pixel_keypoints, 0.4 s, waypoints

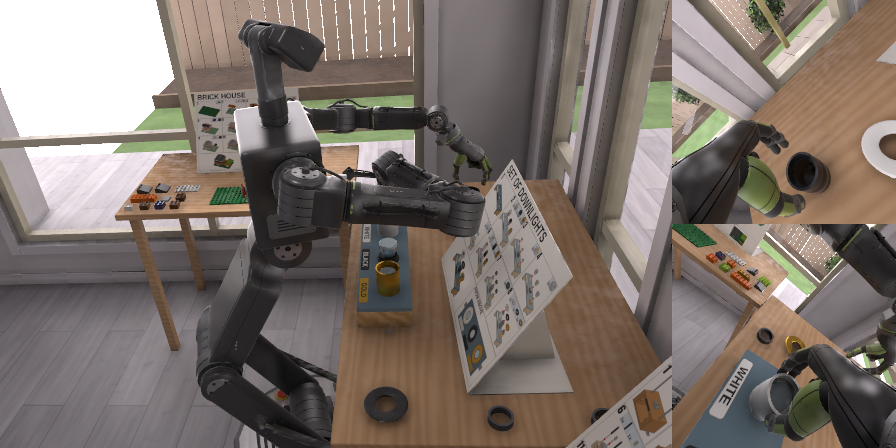R 140 -28 1577, 8 85 51, 11 -52 85, 50, tips 15 13 124, 24 77 125, 6 80 125, -9 40 58, -21 40 52. L 418 -139 1760, 8 85 53, -97 -6 24, 66, tips 15 -7 125, 24 -88 126, 6 -87 126, -10 -40 66, -22 -39 60. Base. Camera 1752, -8 -85 -52

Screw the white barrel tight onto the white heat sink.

R547426502541488513557478491t501519498i499491499m500490498r499501498l500501499 L634380500619432499644433501t500500500i500500500m500500500r500500500l500500500 B500500500
